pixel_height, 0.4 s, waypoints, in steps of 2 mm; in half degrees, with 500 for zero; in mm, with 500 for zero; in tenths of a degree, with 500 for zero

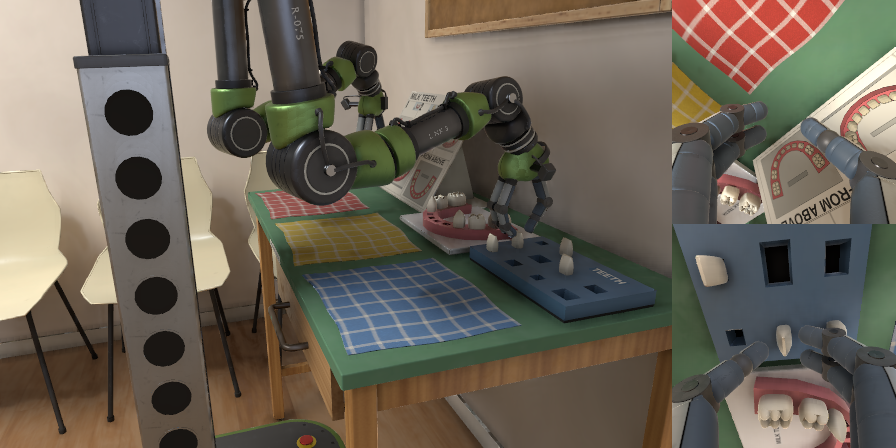R 321 299 905, -1 100 0, -96 0 -27, 26, tips 0 -22 145, 12 21 147, -12 21 146. L 87 224 1347, 0 100 0, 55 0 84, 28, tips 0 23 145, 12 -22 146, -12 -22 147. Base. Camera 1147, -1 30 95, 100 4 0

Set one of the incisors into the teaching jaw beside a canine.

R517236413500500500501t500500500i500500500m500500500 L372148461500500500501t500500500i500500500m500500500 B500500500
